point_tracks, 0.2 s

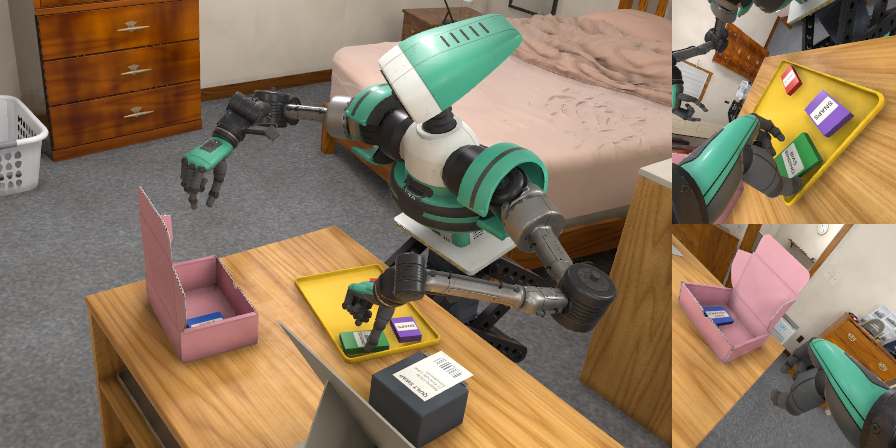R -282 -46 1602, -19 94 29, -57 13 -81, 17, tips 15 24 125, 15 69 125, 6 43 74, -10 41 66, -21 39 60. L 53 203 1423, -32 85 42, 20 50 -85, 41, tips 15 -8 125, 15 -86 126, 6 -43 75, -10 -40 67, -21 -39 59. Base. Camera 1717, 7 -87 -49
0: (209.7, 146.2, 1.567)
1: (207.6, 200.2, 1.617)
2: (195.1, 202.1, 1.587)
3: (0.015, 0.024, 0.125)
4: (0.015, 0.069, 0.125)
5: (0.006, 0.043, 0.074)
6: (-0.010, 0.041, 0.066)
7: (-0.021, 0.039, 0.060)
10: (385.4, 279.0, 1.372)
11: (367.0, 341.6, 1.397)
12: (359.5, 321.3, 1.449)
13: (0.015, -0.008, 0.125)
14: (0.015, -0.086, 0.126)
15: (0.006, -0.043, 0.075)
16: (-0.010, -0.040, 0.067)
17: (-0.021, -0.039, 0.059)
base: (0.000, 0.000, 0.000)

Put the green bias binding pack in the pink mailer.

0: (209.7, 146.2, 1.567)
1: (207.6, 200.2, 1.617)
2: (195.0, 202.2, 1.587)
3: (0.015, 0.024, 0.124)
5: (0.006, 0.043, 0.075)
6: (-0.010, 0.040, 0.066)
10: (385.2, 280.6, 1.373)
11: (366.7, 343.1, 1.398)
12: (359.3, 322.8, 1.450)
13: (0.014, -0.008, 0.125)
